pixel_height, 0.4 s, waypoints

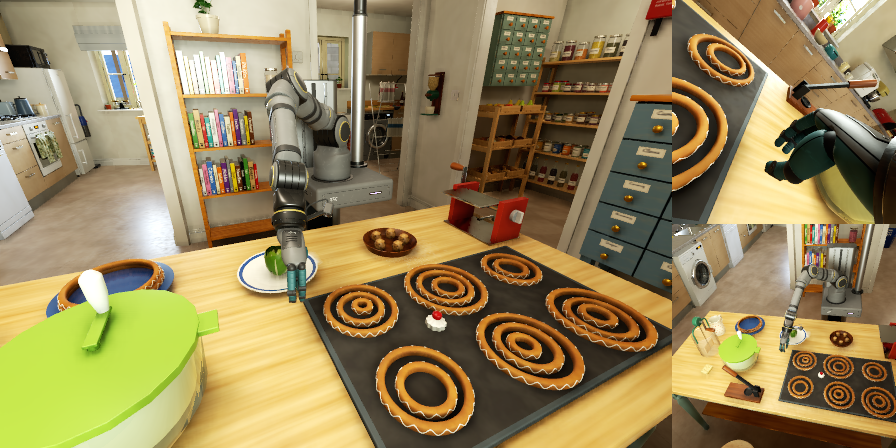R -70 340 452, 0 100 -5, 9 -5 -99, 22, tips 13 22 104, 18 56 105, 3 57 105. Base. Camera 433, 0 41 91, 100 1 0

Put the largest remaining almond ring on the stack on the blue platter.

R358278086503445501499t500500500i500501499m500500500
